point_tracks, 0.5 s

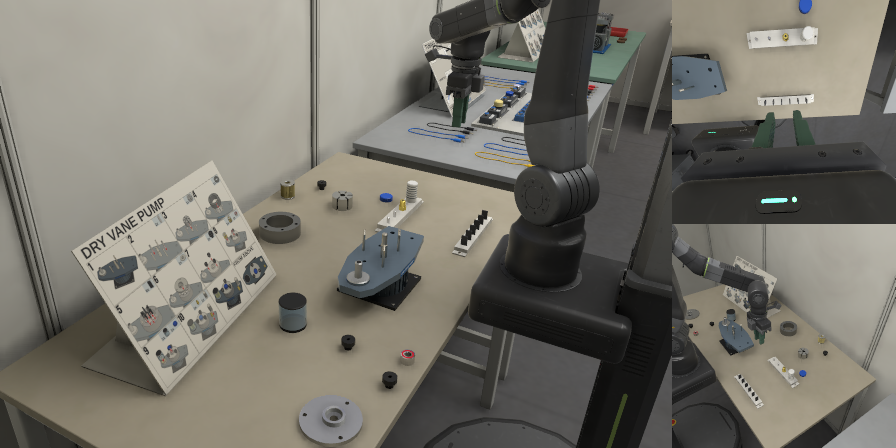R 299 -253 1495, -1 88 48, 47 -42 78, 26. Base. Camera 799, 1 -88 -48
0: (463.9, 69.7, 1.437)
1: (455.2, 121.7, 1.477)
2: (461.1, 116.3, 1.513)
base: (0.000, 0.000, 0.000)

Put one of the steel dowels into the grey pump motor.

0: (464.0, 69.7, 1.437)
1: (455.2, 121.6, 1.477)
2: (461.2, 116.3, 1.512)
base: (0.036, 0.036, -0.029)
